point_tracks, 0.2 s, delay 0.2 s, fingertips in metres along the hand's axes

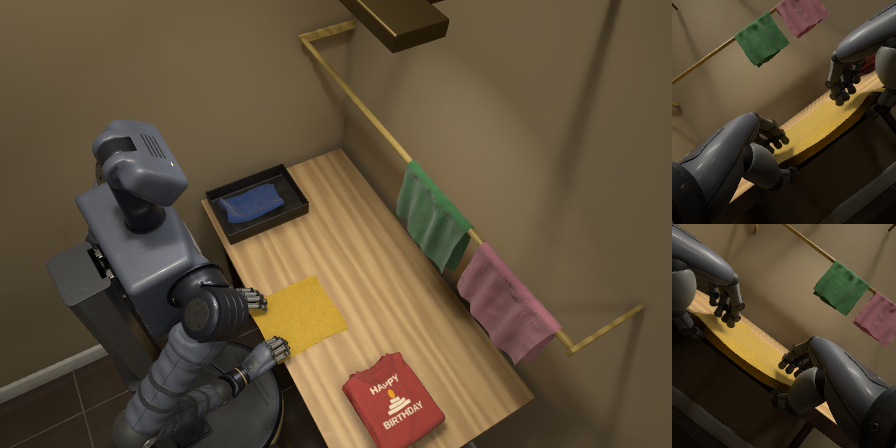R -179 379 1504, 48 4 87, 55 -80 -26, 34, tips 15 22 124, 21 71 125, 4 72 125, -13 71 121, -27 73 109. L -246 276 1574, 66 29 70, -71 55 44, 37, tips 15 -22 124, 21 -73 125, 4 -74 125, -12 -71 122, -28 -73 109. Base. Camera 2248, 4 -59 -81
0: (250.8, 355.5, 1.400)
1: (271.3, 354.5, 1.512)
2: (280.5, 341.5, 1.497)
3 thumb: (0.015, 0.022, 0.124)
4 index: (0.021, 0.071, 0.125)
5 middle: (0.004, 0.072, 0.125)
6 ring: (-0.013, 0.071, 0.121)
7 little: (-0.027, 0.073, 0.109)
10: (226.7, 303.5, 1.491)
11: (251.7, 314.4, 1.587)
12: (263.1, 305.9, 1.562)
13 thumb: (0.015, -0.022, 0.124)
14 index: (0.021, -0.073, 0.125)
15 middle: (0.004, -0.074, 0.125)
16 ring: (-0.012, -0.071, 0.122)
17 little: (-0.028, -0.073, 0.109)
base: (0.000, 0.000, 0.000)

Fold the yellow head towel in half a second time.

0: (249.6, 356.1, 1.397)
1: (271.0, 354.0, 1.508)
2: (278.6, 343.1, 1.496)
3 thumb: (0.015, 0.030, 0.123)
4 index: (0.021, 0.066, 0.125)
5 middle: (0.004, 0.068, 0.124)
6 ring: (-0.013, 0.064, 0.121)
7 little: (-0.027, 0.067, 0.109)
10: (225.6, 303.5, 1.489)
11: (251.5, 313.7, 1.583)
12: (261.1, 306.6, 1.562)
13 thumb: (0.015, -0.028, 0.124)
14 index: (0.021, -0.068, 0.125)
15 middle: (0.004, -0.071, 0.125)
16 ring: (-0.012, -0.067, 0.122)
17 little: (-0.028, -0.070, 0.109)
